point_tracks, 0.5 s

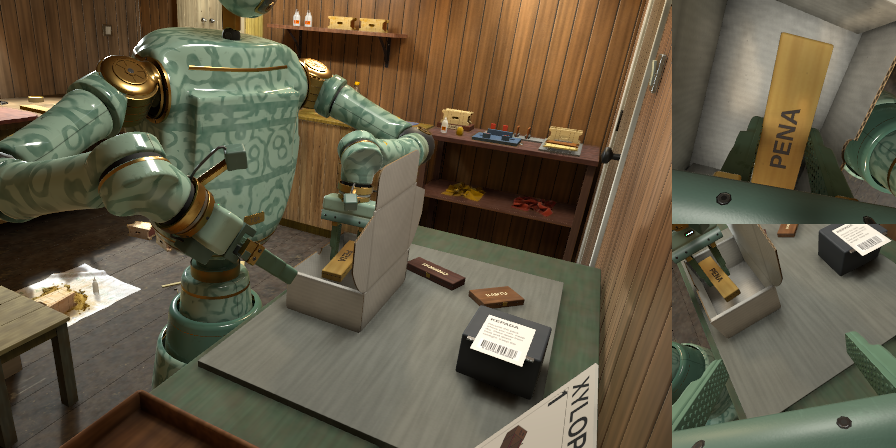R -102 44 671, 54 46 71, 65 31 -69, 110. L 20 67 1009, -13 96 26, -93 -21 30, 39. Base. Camera 519, 7 -93 -37
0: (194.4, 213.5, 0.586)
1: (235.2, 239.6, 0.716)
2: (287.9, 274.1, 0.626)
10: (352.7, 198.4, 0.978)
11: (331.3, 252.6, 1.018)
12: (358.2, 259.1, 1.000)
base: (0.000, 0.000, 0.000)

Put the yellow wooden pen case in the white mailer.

0: (194.3, 213.4, 0.586)
1: (235.1, 239.4, 0.716)
2: (287.8, 273.9, 0.626)
10: (353.3, 226.2, 0.993)
11: (334.2, 278.7, 1.033)
12: (355.3, 285.3, 1.013)
